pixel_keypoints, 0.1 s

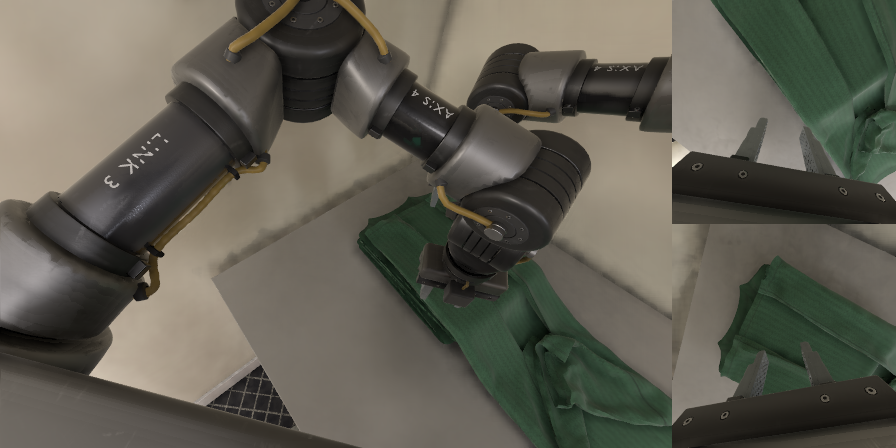R 244 -46 641, 5 50 86, 96 21 -18, 46. L 181 122 500, 3 56 83, 96 21 -17, 46. Base. Head 12 50. Camera 634, 0 -64 -77

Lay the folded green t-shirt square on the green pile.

R629413499595463499626472500 L629559499625613499585599499 B500500452
